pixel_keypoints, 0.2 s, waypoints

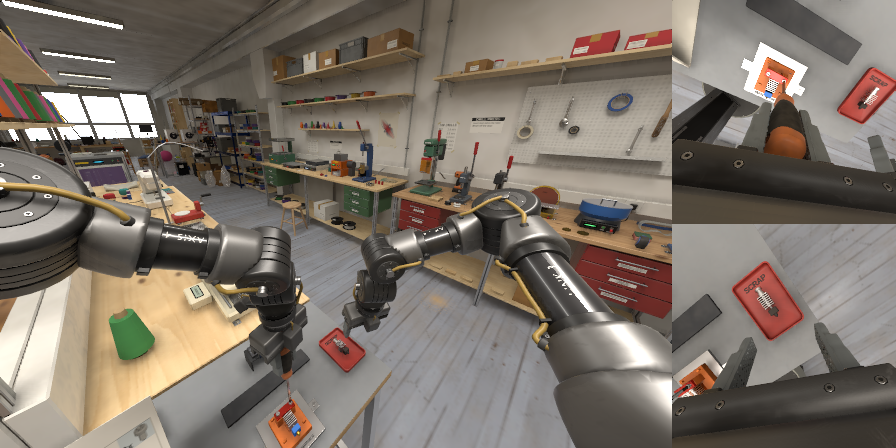R 66 294 634, -11 75 65, 93 -15 33, 70. L -110 294 481, 0 92 40, 54 -34 77, 31. Base. Camera 672, 0 -92 -40

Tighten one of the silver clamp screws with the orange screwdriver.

R531621502 L443641503452700472444706534
